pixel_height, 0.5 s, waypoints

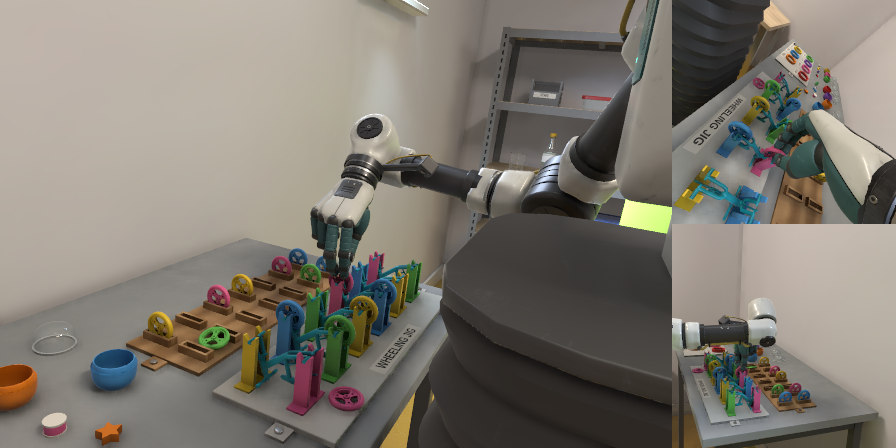R 36 270 740, -3 100 -5, -43 -6 -90, 3, tips 15 38 124, 24 56 125, 7 56 125, -10 43 56, -22 42 51. Base. Camera 359, 3 26 96, 100 -10 0

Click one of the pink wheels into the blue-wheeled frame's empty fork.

R341267088500500500514t500493500i500506500m500507500r500498506l500498505 B500500500
